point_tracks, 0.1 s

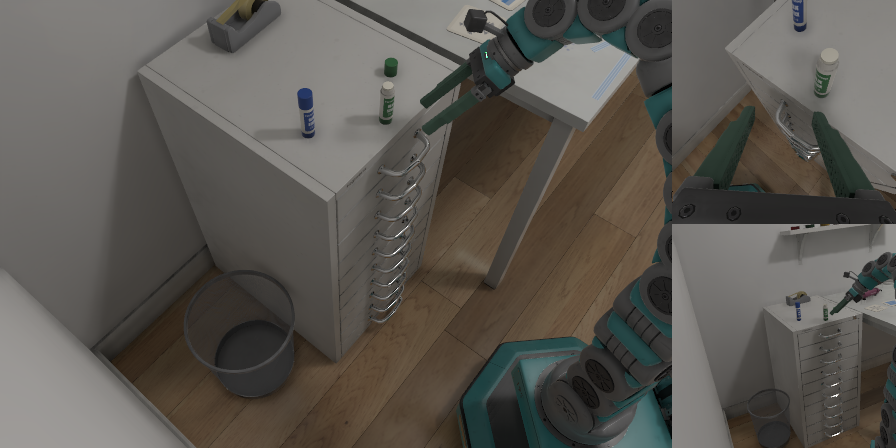R 152 -180 941, -68 47 56, 6 -73 68, 62. Camera 1546, -2 -54 -84
0: (489.8, 66.0, 0.873)
1: (430.0, 127.8, 0.912)
2: (427.4, 97.7, 0.969)

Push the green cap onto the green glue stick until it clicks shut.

0: (494.8, 47.1, 0.881)
1: (433.8, 106.0, 0.935)
2: (438.9, 77.0, 0.988)
